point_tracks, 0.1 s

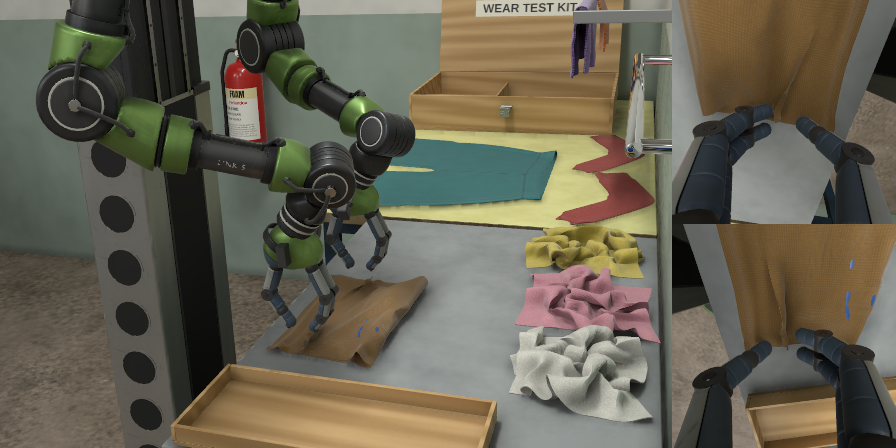R -49 142 1250, 12 94 31, 94 -1 -34, 25, tips 0 -22 145, 12 20 147, -12 21 147. L 44 63 1460, 12 94 31, -94 1 35, 25, tips 0 22 146, 12 -21 146, -12 -21 147. Base. Camera 1405, -5 -94 -34
0: (291.4, 242.9, 1.213)
1: (288.6, 316.5, 1.258)
2: (316.3, 317.5, 1.243)
3: (0.000, -0.022, 0.145)
4: (0.012, 0.020, 0.147)
5: (-0.012, 0.021, 0.147)
10: (351.9, 193.6, 1.423)
11: (347.8, 258.3, 1.468)
12: (372.0, 258.5, 1.453)
13: (0.000, 0.022, 0.146)
14: (0.012, -0.021, 0.146)
15: (-0.012, -0.021, 0.147)
base: (0.000, 0.000, 0.000)

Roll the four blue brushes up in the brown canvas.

0: (285.7, 244.0, 1.218)
1: (279.8, 316.6, 1.265)
2: (307.7, 318.8, 1.249)
4: (0.012, 0.021, 0.147)
10: (342.5, 194.6, 1.430)
11: (336.2, 258.4, 1.477)
12: (360.6, 259.4, 1.462)
